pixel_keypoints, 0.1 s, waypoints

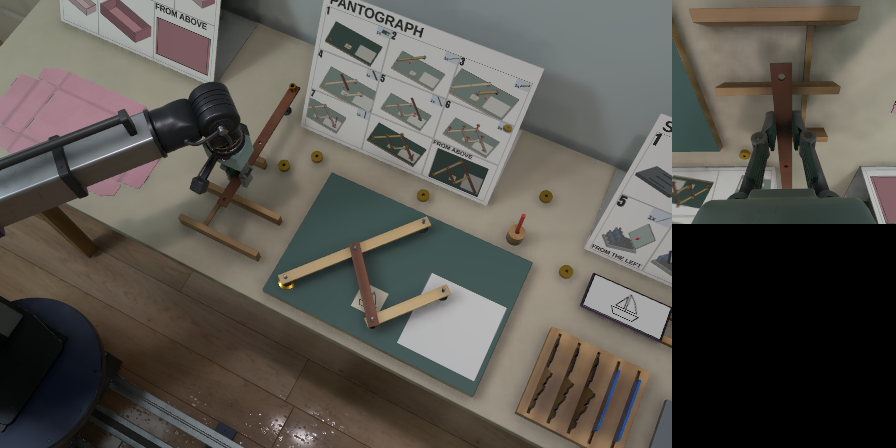R -187 -93 1322, 5 40 91, -90 -39 22, 18. Base. Camera 1239, -5 -40 -92

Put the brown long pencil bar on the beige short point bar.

R400366455417419460408411458 B501500500
